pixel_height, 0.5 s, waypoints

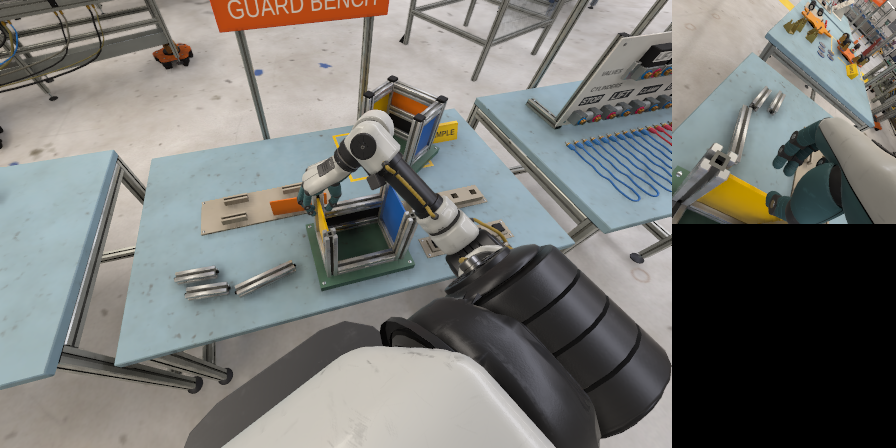R -38 514 406, -5 100 1, -98 -4 -21, 23, tips 15 28 124, 23 66 125, 6 66 125, -10 41 67, -22 39 60. Base. Head -35 55. Camera 766, 0 82 57, 100 0 0

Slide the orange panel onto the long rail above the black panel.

R298203209498563499500t500500500i500501500m500500500r500500500l501500499 B500500500 E500500
